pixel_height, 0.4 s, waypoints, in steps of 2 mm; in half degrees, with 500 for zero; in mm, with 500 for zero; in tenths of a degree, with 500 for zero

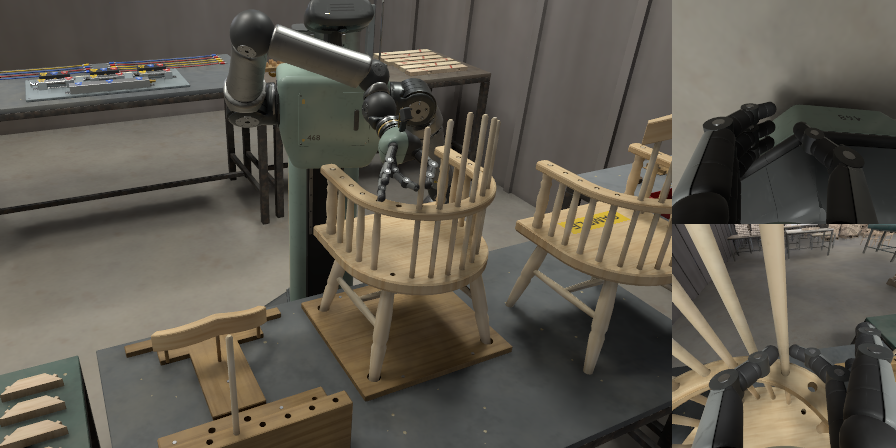R 182 493 1069, 32 37 -87, -94 -1 -35, 10, tips 0 -15 145, 23 84 143, 0 13 147, -23 81 144. L 268 1354 1842, -2 100 -1, 13 0 -99, 20, tips 0 20 145, 23 -18 146, 0 -18 146, -23 -18 146. Base. Camera 1566, 1 48 88, 100 -3 0

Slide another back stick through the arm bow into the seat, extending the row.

R418182537500500500514t500493500i500508495m500507500r500512493 L395300106500500500501t500500500i500499500m500499500r500499500 B500500500
